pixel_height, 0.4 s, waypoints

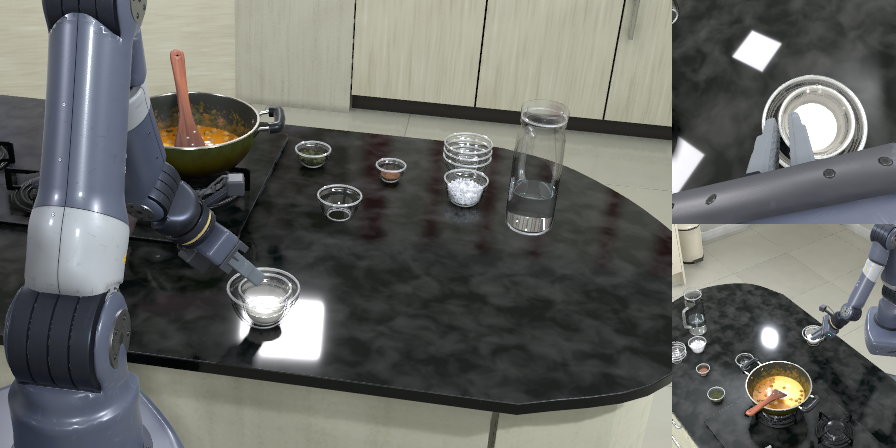R -92 809 1276, 59 76 29, 56 -12 -82, 13. Camera 861, 2 49 87, 100 -4 0

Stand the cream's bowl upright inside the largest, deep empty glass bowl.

R236253092500500501500
